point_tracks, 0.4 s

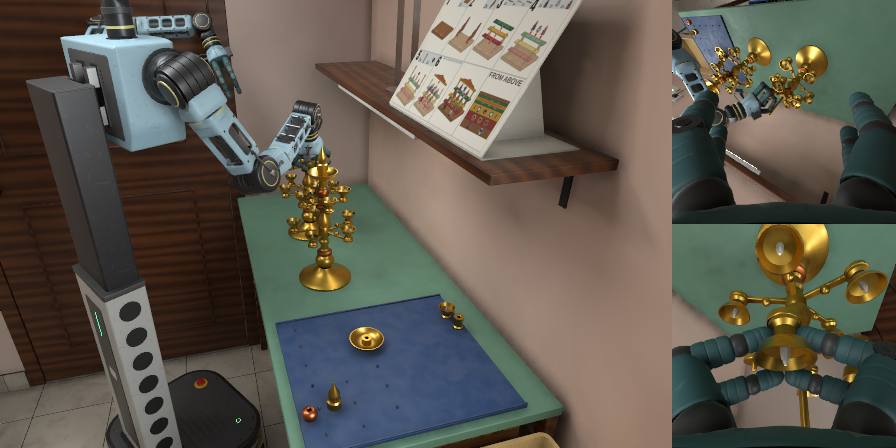R -78 -183 1537, 3 62 79, -100 -1 5, 14, tips 19 -14 109, 19 16 109, -19 8 105, -19 -8 105. L -347 -456 1561, 42 91 -2, -7 5 100, 112, tips 19 66 131, 19 -66 131, -19 -66 131, -19 66 131. Base. Camera 782, -1 -89 -45
0: (308.2, 138.6, 1.443)
1: (316.1, 166.6, 1.536)
2: (305.7, 166.6, 1.538)
3: (0.019, -0.014, 0.109)
4: (0.019, 0.016, 0.109)
5: (-0.019, 0.008, 0.105)
6: (-0.019, -0.008, 0.105)
10: (215.0, 52.1, 1.563)
11: (232.8, 91.4, 1.626)
12: (226.7, 77.7, 1.495)
13: (0.019, 0.066, 0.131)
14: (0.019, -0.066, 0.131)
15: (-0.019, -0.066, 0.131)
16: (-0.019, 0.066, 0.131)
base: (0.000, 0.000, 0.000)

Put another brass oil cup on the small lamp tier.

0: (298.2, 138.9, 1.443)
1: (308.0, 167.3, 1.533)
2: (302.2, 166.8, 1.538)
3: (0.019, -0.010, 0.106)
4: (0.019, 0.008, 0.105)
10: (215.0, 52.0, 1.563)
11: (232.8, 91.4, 1.626)
12: (226.8, 77.7, 1.495)
